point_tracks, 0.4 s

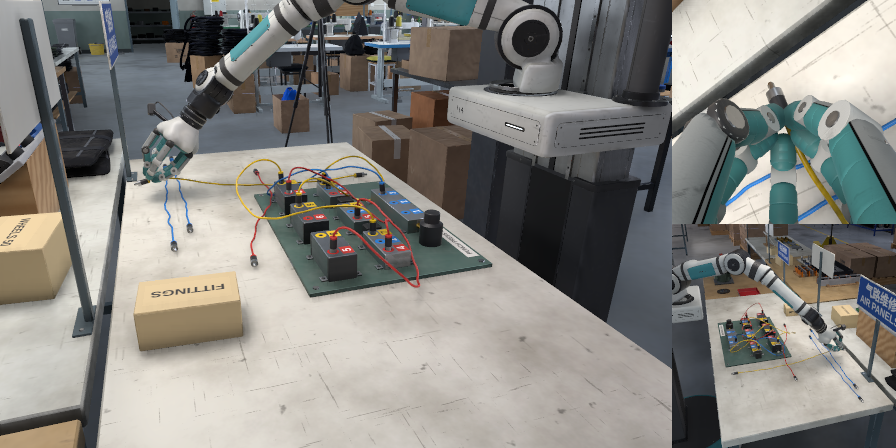R -434 -120 1245, -61 78 11, 73 50 47, 8, tips 0 -11 147, 12 -4 148, 8 10 148, -8 10 148, -12 -4 148. Base. Camera 437, 0 -92 -39
0: (181.2, 131.7, 1.232)
1: (146.6, 169.1, 1.239)
2: (157.1, 175.5, 1.252)
3: (0.000, -0.011, 0.147)
4: (0.012, -0.004, 0.148)
5: (0.008, 0.010, 0.148)
6: (-0.008, 0.010, 0.148)
7: (-0.012, -0.004, 0.148)
base: (0.000, 0.000, 0.000)

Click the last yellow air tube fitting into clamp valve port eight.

0: (179.4, 123.1, 1.224)
1: (146.8, 162.2, 1.234)
2: (154.5, 166.7, 1.244)
3: (0.000, -0.011, 0.146)
4: (0.010, -0.003, 0.146)
5: (0.003, 0.007, 0.145)
6: (-0.003, 0.007, 0.145)
7: (-0.010, -0.003, 0.146)
